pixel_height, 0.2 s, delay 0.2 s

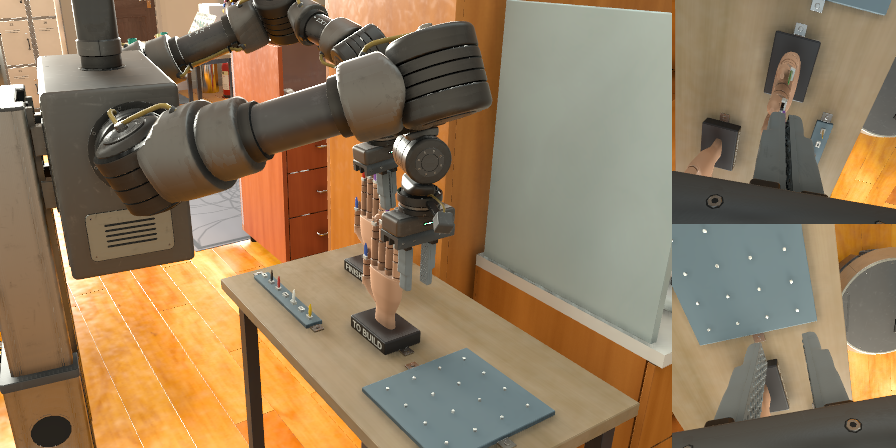R 126 495 946, 0 100 0, -86 0 -52, 30. L 95 443 1160, 9 99 5, -85 10 -51, 1. Base. Camera 749, 0 39 92, 100 1 0

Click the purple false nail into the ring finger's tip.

R415278254 L388209289500500500503 B500500500
